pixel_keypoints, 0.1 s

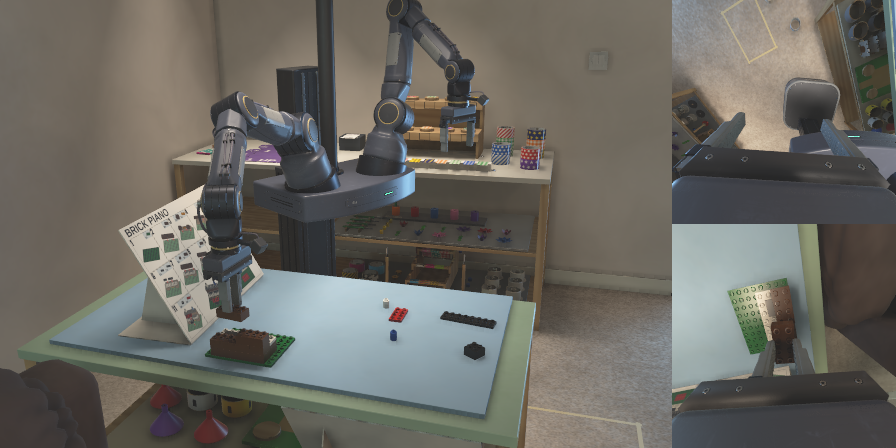R -221 168 1382, 4 95 32, -44 30 -85, 25. L 374 -243 2011, 3 95 31, -76 22 -61, 110. Base. Camera 719, -3 -95 -31

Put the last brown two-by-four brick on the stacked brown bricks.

R382549502391621499383632505 L620323500 B500500500
